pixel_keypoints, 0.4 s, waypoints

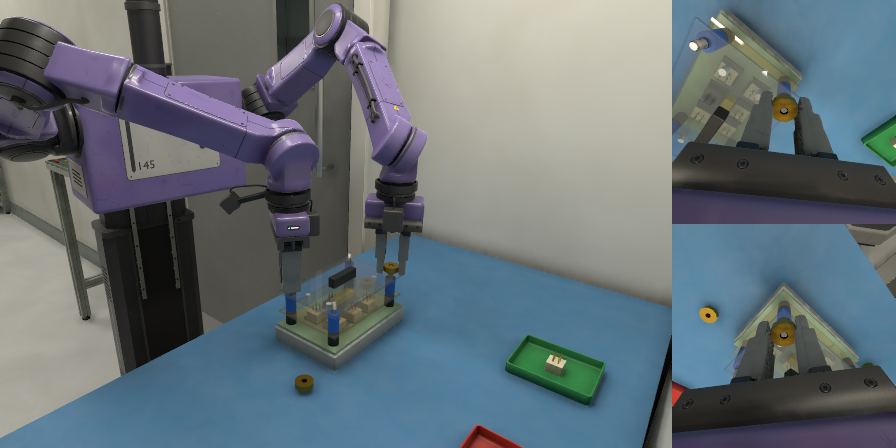R -74 90 745, -1 94 34, -23 -34 91, 26. L 97 72 803, -1 94 34, 98 8 -17, 27. Base. Camera 457, 1 -94 -35

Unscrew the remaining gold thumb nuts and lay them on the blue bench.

R452477500460583526448580476 L558462500557556515551562487 B500500500
